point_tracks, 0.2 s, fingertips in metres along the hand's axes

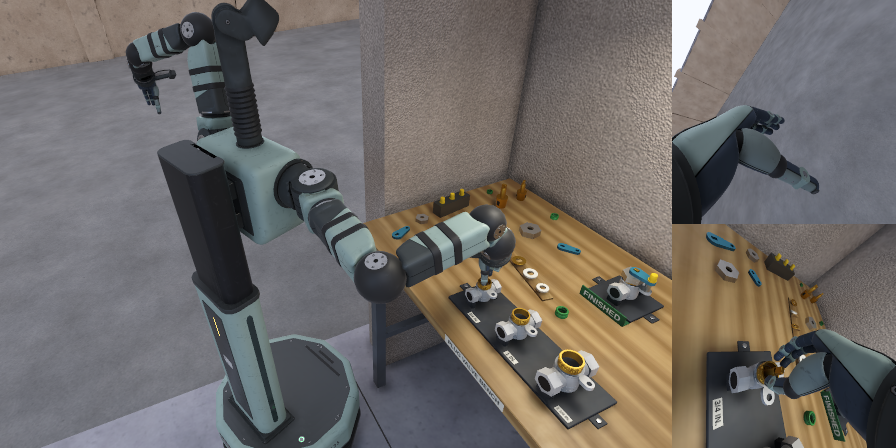R 351 123 1029, 6 81 58, 42 -55 72, 22, tips 12 22 104, 20 57 105, 5 57 105, -9 34 55. L -614 -404 1504, 5 80 60, 42 53 -74, 81, tips 13 10 103, 18 -89 104, 3 -89 105, -11 -90 102. Base. Camera 810, -7 -81 -58
0: (492.1, 234.5, 0.959)
1: (482.8, 280.9, 1.014)
2: (485.9, 269.6, 1.044)
3 thumb: (0.012, 0.022, 0.104)
4 index: (0.020, 0.057, 0.105)
5 middle: (0.005, 0.057, 0.105)
6 ring: (-0.009, 0.034, 0.055)
10: (145.6, 70.3, 1.432)
11: (158.1, 110.4, 1.466)
12: (154.7, 100.8, 1.541)
13 thumb: (0.013, 0.010, 0.103)
14 index: (0.018, -0.089, 0.104)
15 middle: (0.003, -0.089, 0.105)
16 ring: (-0.011, -0.090, 0.102)
base: (0.000, 0.000, 0.000)

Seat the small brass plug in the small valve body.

0: (492.1, 235.0, 0.959)
1: (484.5, 281.7, 1.012)
2: (485.2, 269.9, 1.044)
4 index: (0.020, 0.056, 0.105)
10: (145.7, 70.3, 1.432)
11: (158.2, 110.4, 1.466)
12: (154.7, 100.8, 1.541)
